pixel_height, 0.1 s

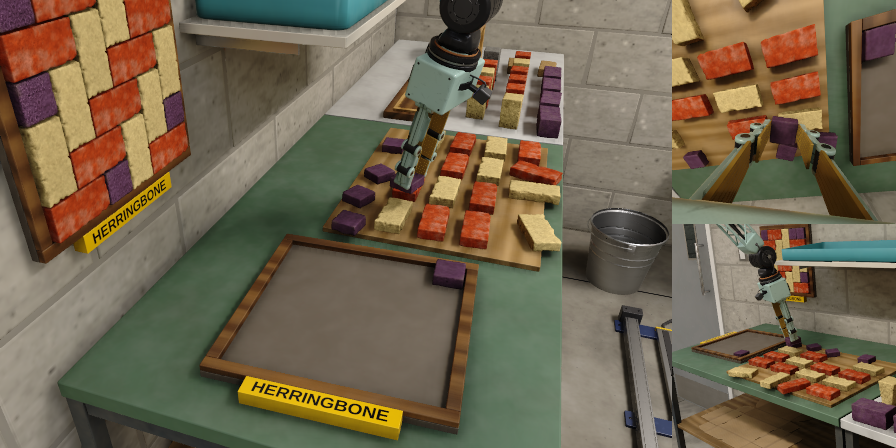R 158 508 1045, -19 97 16, -60 1 -80, 51. Base. Camera 622, 0 52 85, 100 -1 0

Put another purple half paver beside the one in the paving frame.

R416182114498489499489
